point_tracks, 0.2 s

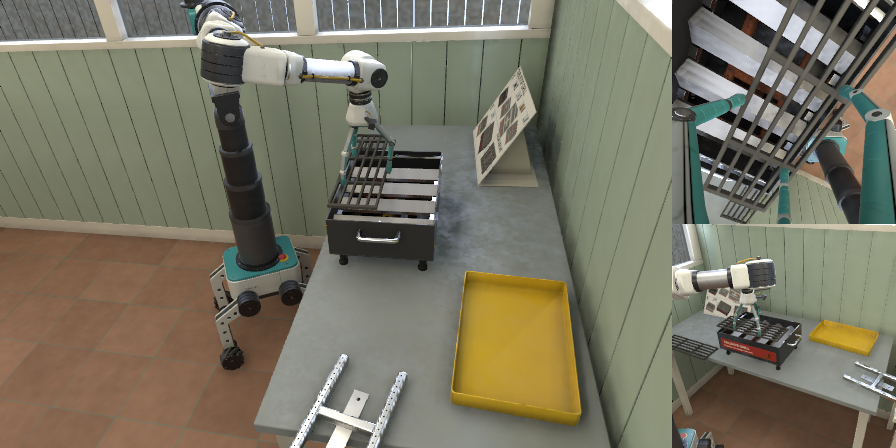R 83 -156 1450, 9 82 57, -97 -5 23, 152, tips 0 -67 199, 78 46 201, -78 46 201. Base. Camera 908, -9 -82 -57
0: (361.6, 129.5, 1.382)
1: (394.2, 169.2, 1.431)
2: (334.6, 167.4, 1.470)
3: (0.000, -0.067, 0.199)
4: (0.078, 0.046, 0.201)
5: (-0.078, 0.046, 0.201)
base: (0.000, 0.000, 0.000)

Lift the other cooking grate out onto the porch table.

0: (369.9, 117.4, 1.408)
1: (399.2, 156.8, 1.458)
2: (345.4, 155.5, 1.494)
3: (0.000, -0.020, 0.195)
4: (0.013, 0.007, 0.203)
5: (-0.015, 0.008, 0.204)
